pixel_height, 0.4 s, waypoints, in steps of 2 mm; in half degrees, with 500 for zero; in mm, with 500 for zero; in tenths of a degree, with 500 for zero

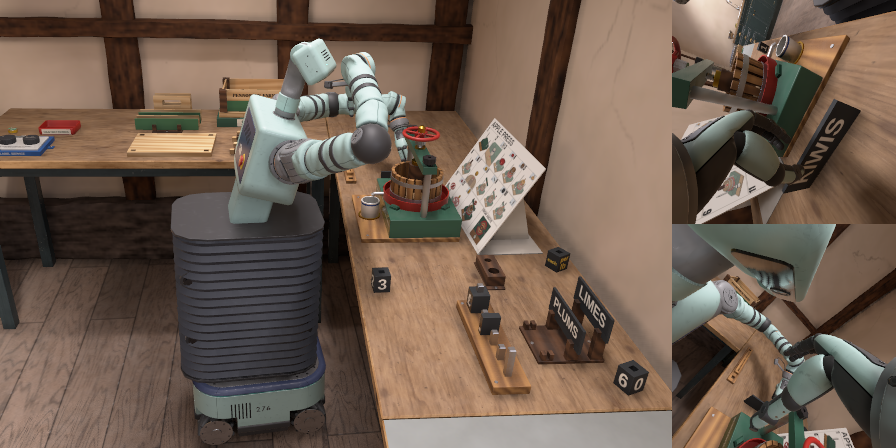R 62 543 1777, 2 95 32, 3 -32 95, 81, tips 12 -10 103, 17 88 105, 3 90 106. L 263 816 2008, 33 94 3, -1 -2 100, 33, tips 13 -17 104, 18 -62 105, 3 -63 105. Base. Camera 1689, 1 47 88, 100 -3 0

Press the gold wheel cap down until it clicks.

R351102573500500500500t500500500i500501500m500500500 L403138472500500501501t499501500i500501500m500500500 B500500501
